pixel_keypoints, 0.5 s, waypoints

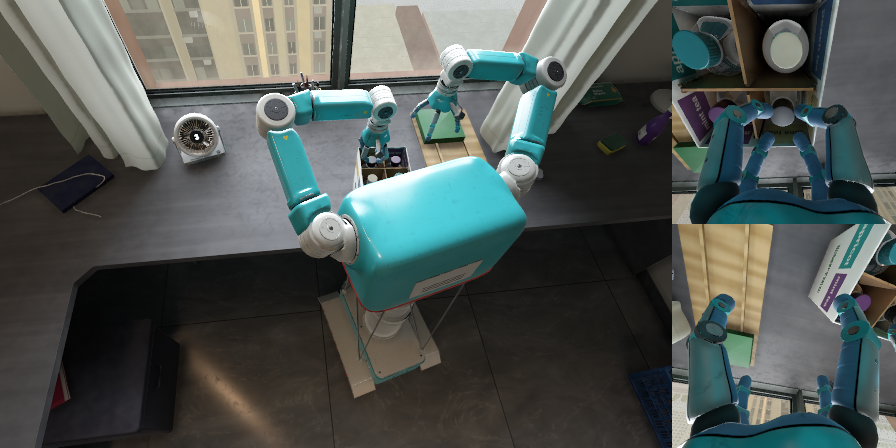R 310 -318 1182, -3 50 87, -91 -36 18, 126, tips 0 -71 123, 71 0 123, 0 71 123, -71 0 123. L 115 -218 1197, -4 49 87, -67 63 -38, 36, tips 0 25 123, 25 0 123, 0 -25 123, -25 0 123. Base. Camera 1930, 4 -50 -87

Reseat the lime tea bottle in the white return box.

R608301500i501500499m500500500r500500500 L540363517530408517539396514t500500500i500500500m500501500 B500500500
